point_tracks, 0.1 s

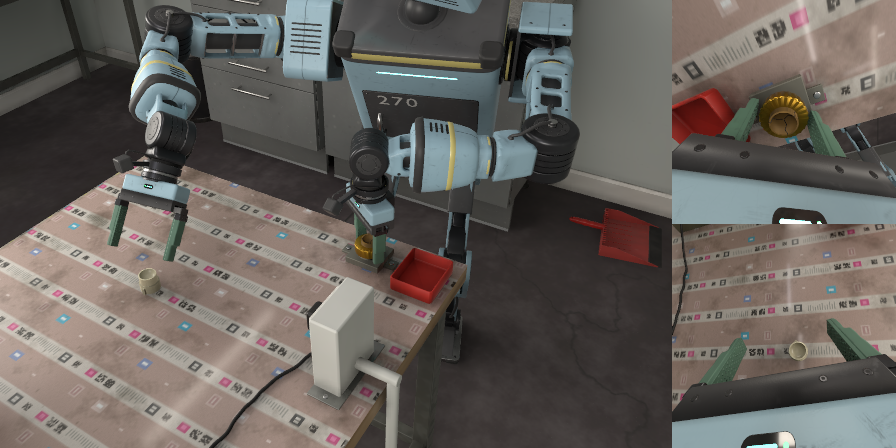R -346 41 1134, -24 97 -5, -92 -21 33, 110. L 65 42 1238, 3 79 61, -40 -55 73, 67. Base. Camera 1575, -3 -79 -61
0: (157.4, 180.7, 1.140)
1: (170.7, 254.1, 1.112)
2: (110.9, 238.0, 1.155)
10: (368.5, 194.1, 1.164)
11: (359.2, 232.2, 1.270)
12: (378.6, 257.9, 1.206)
base: (0.000, 0.000, 0.000)

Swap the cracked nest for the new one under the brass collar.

10: (368.5, 194.1, 1.164)
11: (361.5, 235.2, 1.261)
12: (375.9, 254.4, 1.214)
